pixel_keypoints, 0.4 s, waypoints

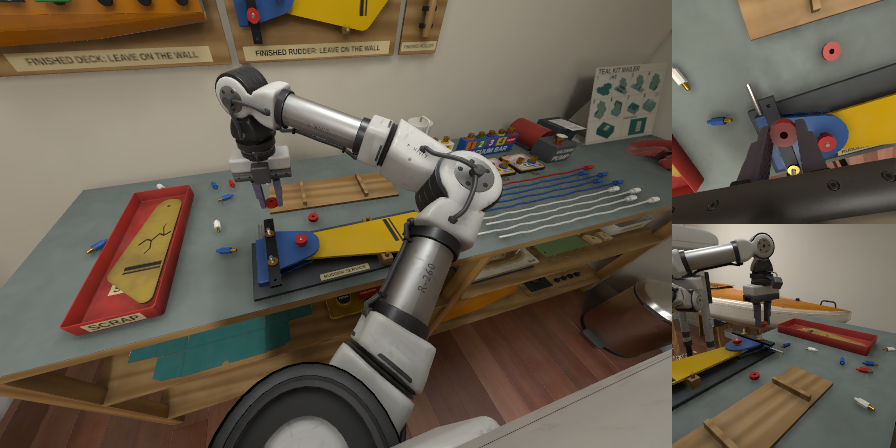R -149 -53 526, 0 71 71, 98 -13 13, 27. Base. Camera 474, 0 -71 -71

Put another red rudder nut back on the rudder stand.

R412404437424482442430475453 B500500500
